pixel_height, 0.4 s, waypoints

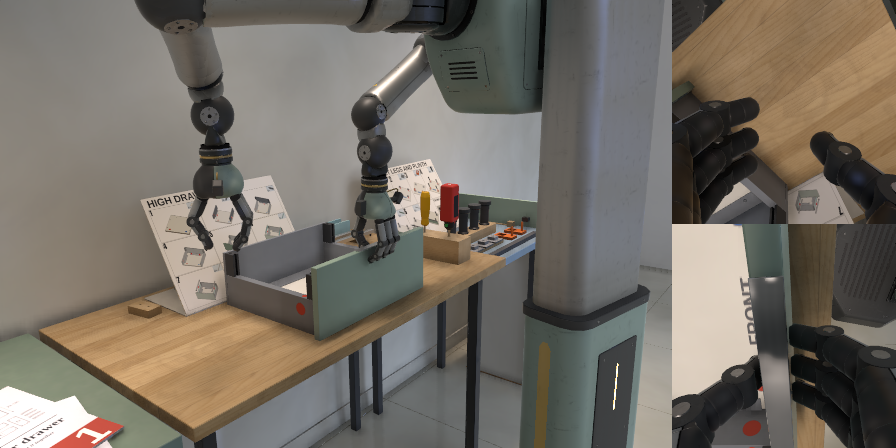R 72 378 1236, -3 100 3, 76 4 -64, 10, tips 0 -17 144, 23 11 145, 0 10 145, -23 10 145. L -224 281 1034, 0 100 1, -99 0 -12, 36, tips 0 28 145, 23 -26 146, 0 -26 146, -23 -26 146. Base. Camera 521, -1 24 97, 100 4 0

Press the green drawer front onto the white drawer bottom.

R372252145499500499490t500527486i500488495m500488495r500488495 L222240240500501500501t500500500i500500500m500500500r500500500 B500500500
